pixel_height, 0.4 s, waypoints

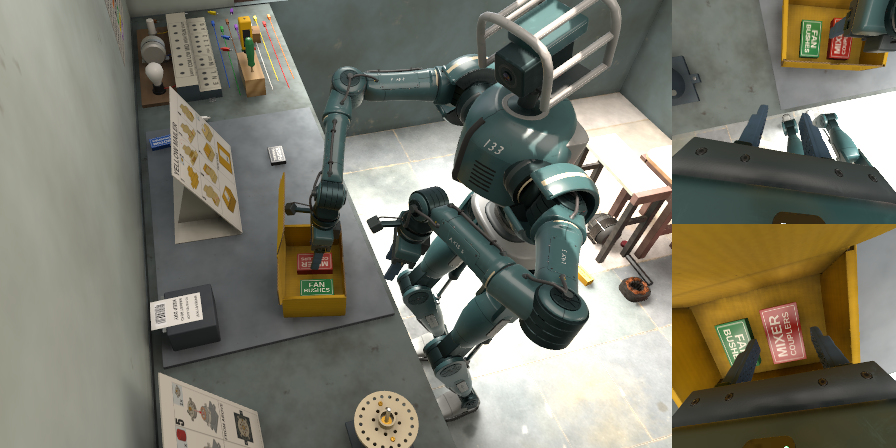R -34 1080 876, -18 98 -1, -5 0 100, 71. L 138 937 727, -25 97 4, 13 -1 99, 44. Base. Camera 1148, 1 74 67, 100 -2 0

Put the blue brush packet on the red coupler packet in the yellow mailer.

R316215140500500500500 L390264211500500500500 B500500500
